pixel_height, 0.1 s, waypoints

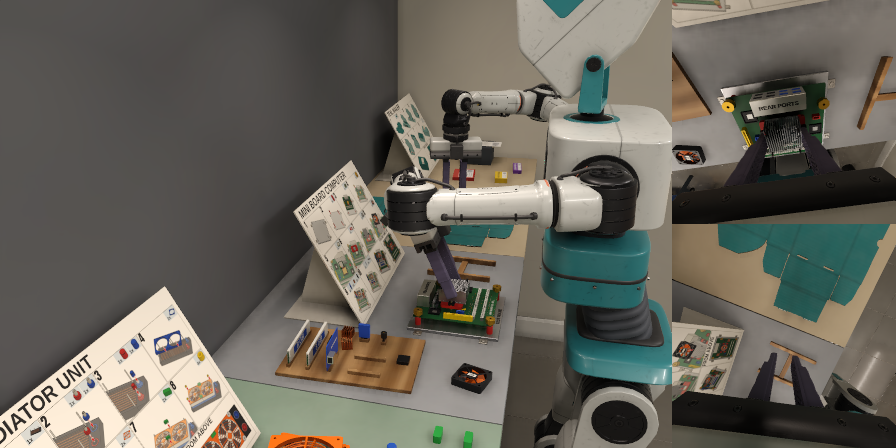R 293 553 1602, 0 100 0, 100 0 -9, 26. L 242 652 1294, 38 91 -13, 32 0 95, 59. Base. Camera 722, -1 36 93, 100 3 0

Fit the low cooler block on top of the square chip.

R453199168500500500499 L452291056500499501490 B500500500
